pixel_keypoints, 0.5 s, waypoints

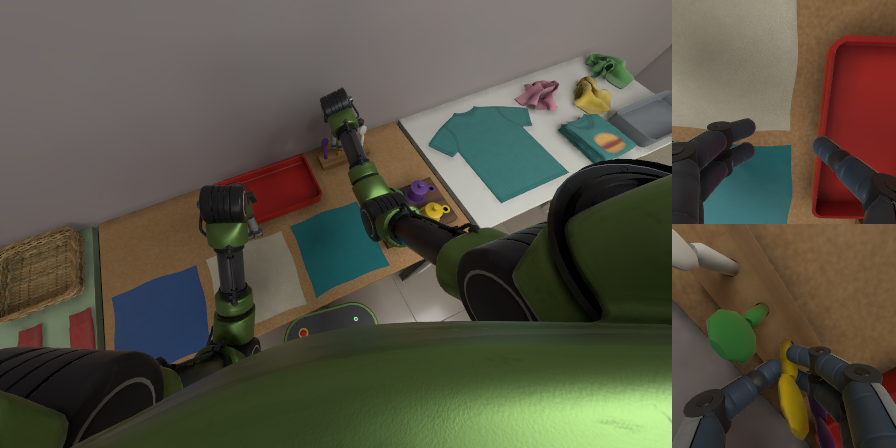R 7 -298 921, -1 42 91, -11 90 -41, 2, tips 0 -9 145, 12 11 146, -12 9 146. L -238 -6 710, 0 41 91, -34 -86 39, 50, tips 0 34 146, 12 -33 146, -12 -33 146. Base. Camera 795, 0 -42 -91

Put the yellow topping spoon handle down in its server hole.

R502318432502361438501365443t500507497i500493497m500495498 L401464500414478502419513498i500500500m500500500 B500500500
